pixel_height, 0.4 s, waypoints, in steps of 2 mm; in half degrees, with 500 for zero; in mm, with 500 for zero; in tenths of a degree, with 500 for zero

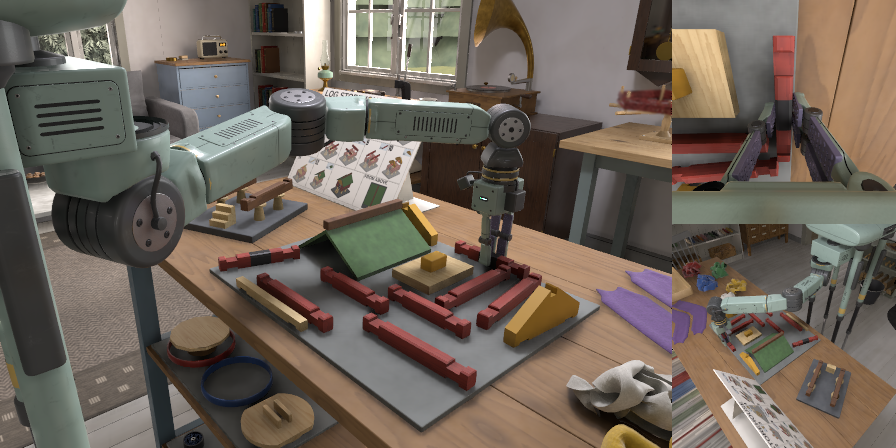R 296 419 912, 0 100 1, 77 -1 63, 19. Base. Camera 1253, 0 37 93, 100 0 0

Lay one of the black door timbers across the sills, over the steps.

R492231439500500500490 B500500500
